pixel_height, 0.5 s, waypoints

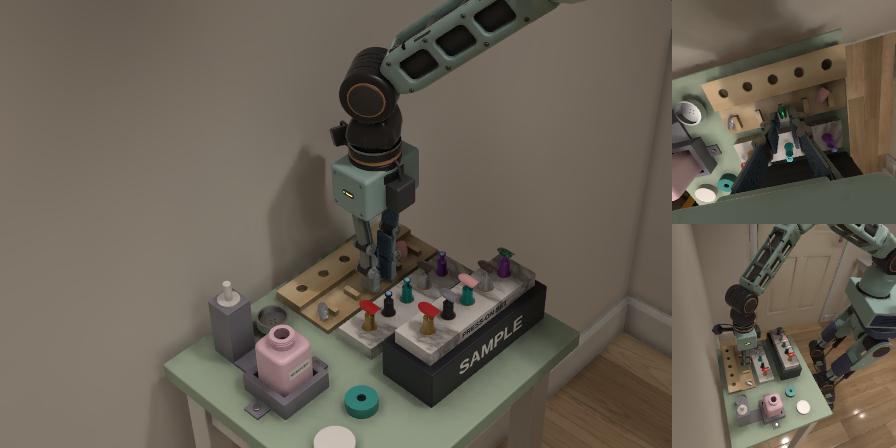R 18 958 1082, 1 100 0, 70 0 71, 18. Base. Camera 990, -2 63 78, 100 4 0

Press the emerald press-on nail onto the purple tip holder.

R376261044500500500501 B500500500
